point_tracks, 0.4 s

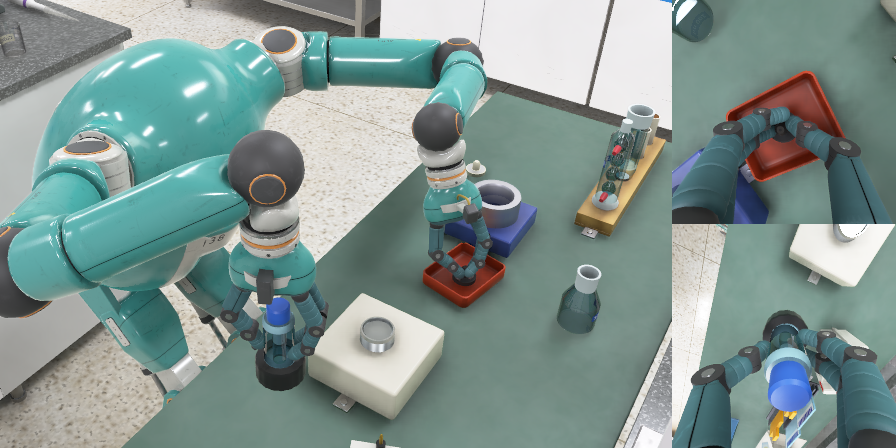R -67 131 849, -1 78 62, 99 8 -9, 26, tips 0 -21 145, 12 22 147, -12 22 146. L 204 69 1189, 23 91 35, -95 29 -11, 2, tips 0 10 146, 12 -2 144, -12 -15 147. Camera 1675, 0 -78 -62
0: (271.0, 259.3, 0.774)
1: (255.8, 337.1, 0.851)
2: (296.3, 340.8, 0.847)
3: (0.000, -0.021, 0.145)
4: (0.012, 0.022, 0.147)
5: (-0.012, 0.022, 0.146)
10: (450.1, 197.2, 1.146)
11: (457.2, 268.9, 1.187)
12: (470.1, 264.8, 1.190)
13: (0.000, 0.010, 0.146)
14: (0.012, -0.002, 0.144)
15: (-0.012, -0.015, 0.147)

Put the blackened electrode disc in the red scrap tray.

0: (270.9, 259.0, 0.774)
1: (262.1, 337.4, 0.850)
2: (289.8, 339.9, 0.848)
3: (0.000, 0.001, 0.135)
4: (0.012, 0.002, 0.140)
5: (-0.012, 0.005, 0.140)
10: (452.9, 177.5, 1.138)
11: (452.2, 253.2, 1.176)
12: (480.5, 244.1, 1.182)
13: (0.000, 0.025, 0.146)
14: (0.012, -0.023, 0.146)
15: (-0.012, -0.028, 0.147)
